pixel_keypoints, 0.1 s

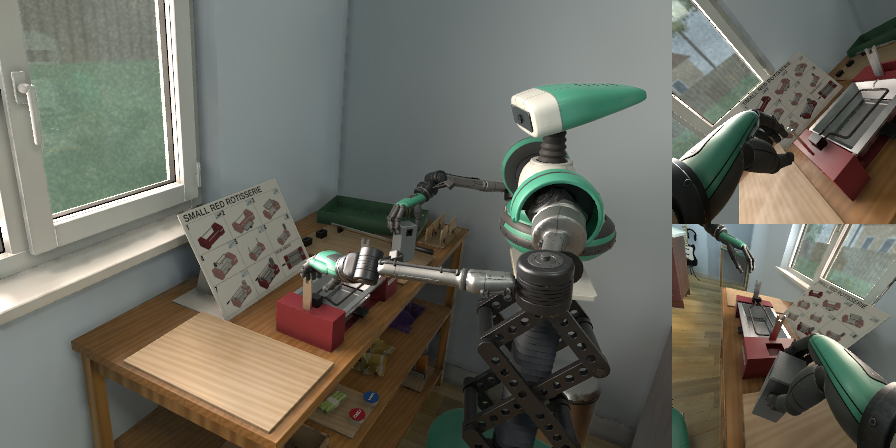R 226 25 1672, -14 99 -3, -87 -14 -47, 53, tips 15 10 125, 21 78 125, 4 77 125, -13 78 122, -28 74 109. L -27 146 1232, -28 70 66, 50 69 -52, 26, tips 15 -39 125, 21 -80 126, 4 -80 125, -12 -81 122, -28 -83 109. Base. Camera 789, 5 -93 -37

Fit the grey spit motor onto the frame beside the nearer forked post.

R573449497576505494561502499t500519498i500490499m500494499r500497499l500500500 L502540500493602498482576501t500500500i501499500m500500500r500501500l500501501 B500500500
